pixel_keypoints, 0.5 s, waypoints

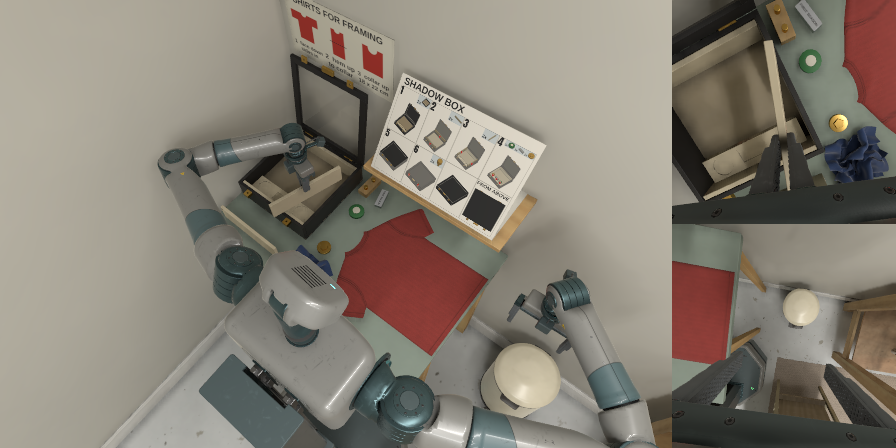R 522 283 1271, 9 50 86, 78 51 -37, 128. L -107 -131 1676, 9 49 87, 52 72 -46, 11. Base. Camera 1565, -9 -49 -87

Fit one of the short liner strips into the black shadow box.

R710637500 L481404512487438513483434509 B500500500
